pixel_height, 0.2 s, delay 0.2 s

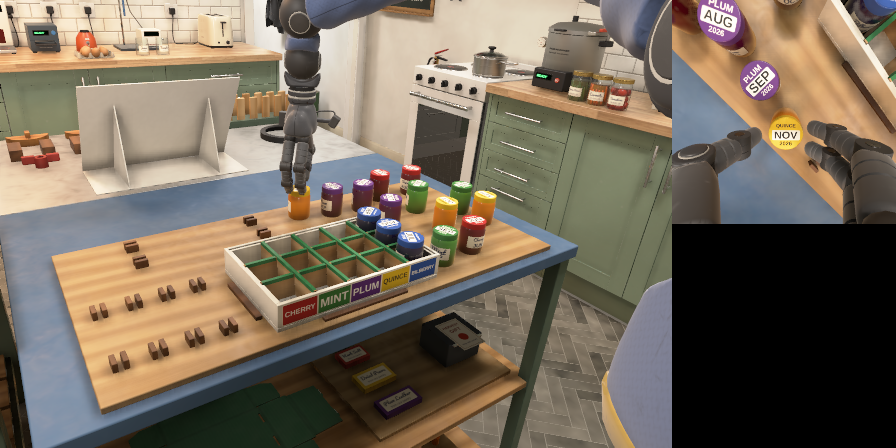R -63 420 1111, 0 100 0, -20 0 -98, 57, tips 0 -40 176, 15 39 178, -15 39 178. Base. Camera 525, 2 43 90, 100 -5 0

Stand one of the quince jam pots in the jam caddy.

R298187082500500500488t500506500i500493500m500493500 B500500500
